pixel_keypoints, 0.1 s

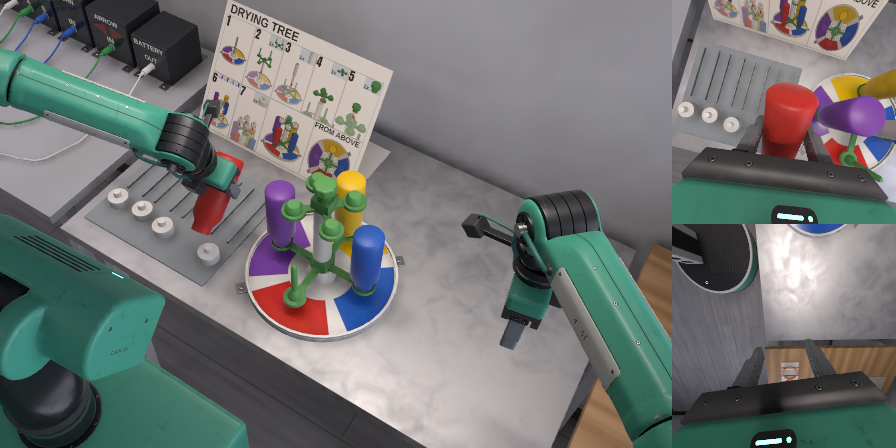R 246 132 944, -3 63 77, 39 -71 59, 60. L -215 -71 1268, 12 27 95, 89 39 -22, 55. Base. Camera 1141, 4 -62 -78

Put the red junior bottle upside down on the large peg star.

R699566500 L371431463411459470379440467 B500500500
